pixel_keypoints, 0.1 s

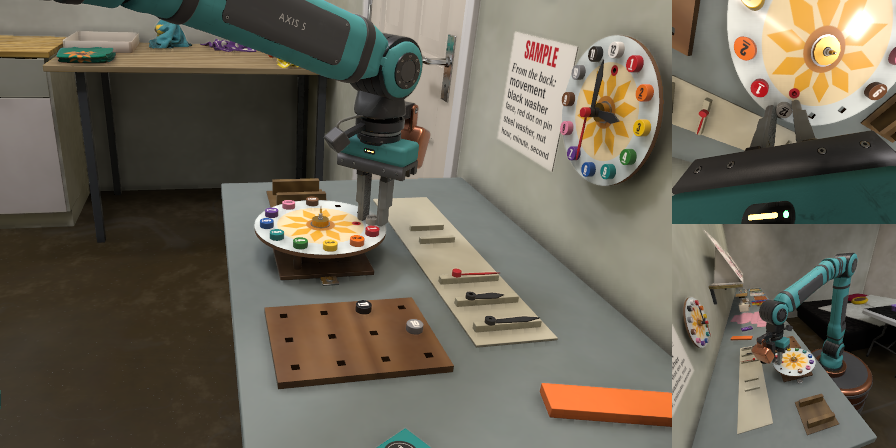R 57 -15 902, -4 91 42, -83 -27 50, 23. Base. Camera 414, 5 -91 -41

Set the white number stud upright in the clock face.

R542371499552490496522477503 B500500500
